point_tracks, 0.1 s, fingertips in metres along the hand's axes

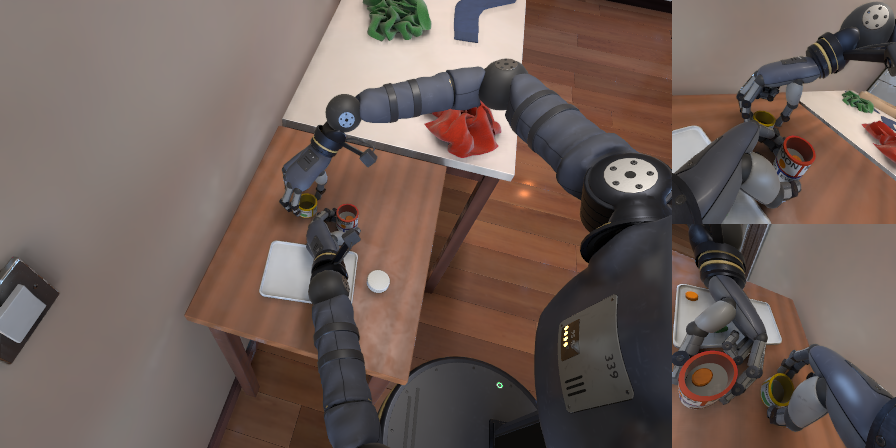R -66 -49 971, -5 54 84, -78 50 -37, 47, tips 15 15 125, 24 77 126, 6 76 126, -10 40 66, -22 39 60. L 19 -1 959, 54 -24 81, 75 58 -32, 39, tips 16 -17 124, 24 -71 125, 6 -71 126, -10 -43 55, -22 -42 51. Base. Camera 1628, 6 -54 -84
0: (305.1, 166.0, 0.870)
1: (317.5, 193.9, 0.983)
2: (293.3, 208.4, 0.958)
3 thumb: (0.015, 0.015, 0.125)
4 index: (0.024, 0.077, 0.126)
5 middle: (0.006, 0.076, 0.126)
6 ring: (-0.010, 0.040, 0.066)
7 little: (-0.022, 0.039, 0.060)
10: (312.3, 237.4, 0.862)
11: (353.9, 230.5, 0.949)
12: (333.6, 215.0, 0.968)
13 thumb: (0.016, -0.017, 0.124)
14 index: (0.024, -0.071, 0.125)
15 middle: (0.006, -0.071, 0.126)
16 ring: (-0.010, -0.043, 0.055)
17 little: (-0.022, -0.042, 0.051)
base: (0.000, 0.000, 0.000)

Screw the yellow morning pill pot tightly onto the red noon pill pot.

0: (305.4, 166.3, 0.871)
1: (314.3, 196.1, 0.980)
2: (297.0, 206.5, 0.962)
3 thumb: (0.015, 0.019, 0.125)
4 index: (0.024, 0.071, 0.126)
5 middle: (0.006, 0.071, 0.126)
6 ring: (-0.010, 0.040, 0.065)
7 little: (-0.021, 0.039, 0.059)
10: (312.2, 237.6, 0.862)
11: (351.4, 228.6, 0.952)
12: (336.1, 217.0, 0.966)
13 thumb: (0.019, -0.053, 0.113)
14 index: (0.022, -0.050, 0.119)
15 middle: (0.005, -0.052, 0.119)
16 ring: (-0.010, -0.044, 0.055)
